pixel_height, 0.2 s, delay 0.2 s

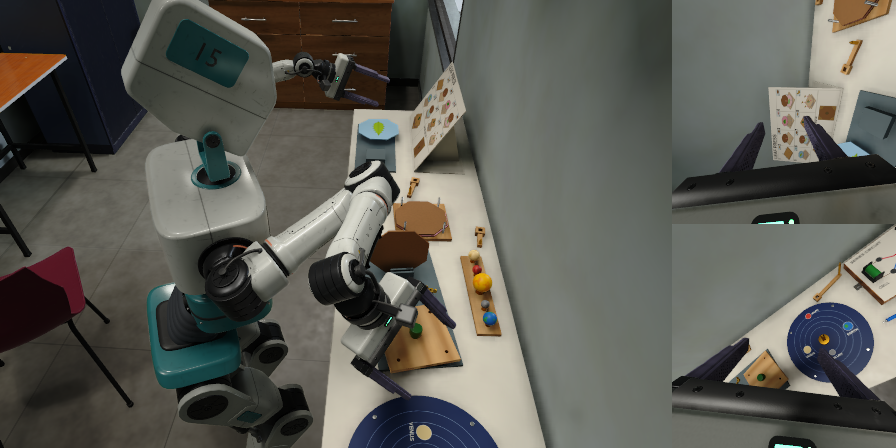R 145 689 440, 57 82 6, -58 45 -68, 128. L 136 685 1403, 92 39 10, -38 92 -11, 73. Base. Camera 986, 0 67 75, 100 1 0

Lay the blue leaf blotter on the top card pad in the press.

R423355297500500500500 L379090302500500500500 B528501541
